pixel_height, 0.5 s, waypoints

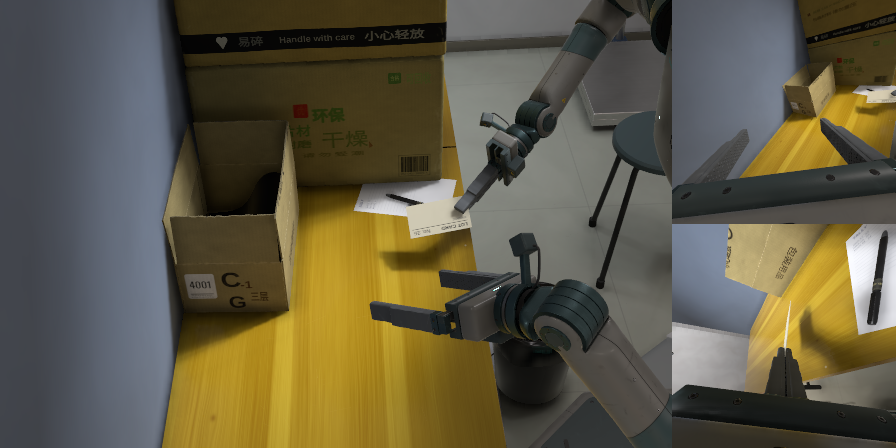R 191 1290 1567, -66 38 -65, 16 92 36, 0. L 58 954 974, -68 41 61, 72 23 65, 128. Camera 1389, -3 64 76, 100 5 0

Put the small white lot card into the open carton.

R413149274513532465500 L413293435
